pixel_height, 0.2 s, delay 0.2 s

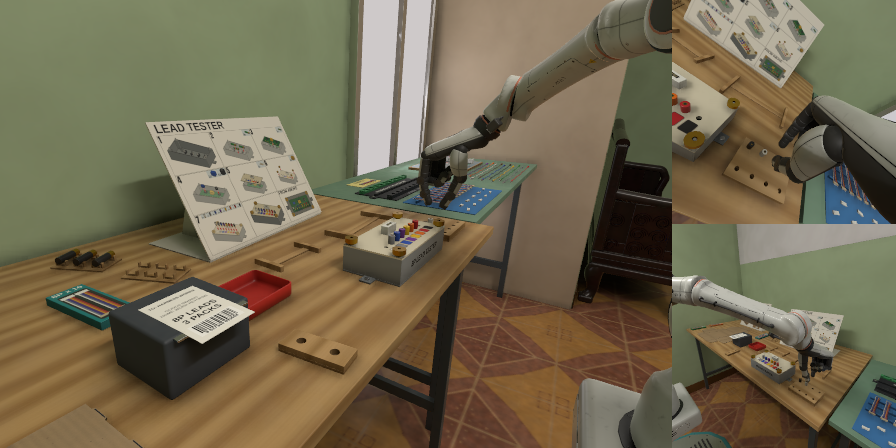R 259 238 955, -6 100 4, -83 -7 55, 6, tips 21 47 176, 22 87 178, 9 62 106, -14 57 94, -30 55 85. Base. Camera 317, 1 31 95, 100 -2 0

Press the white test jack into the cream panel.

R430210053500500500501t500500500i500500500m500500500r500500500l500500500 B500500500
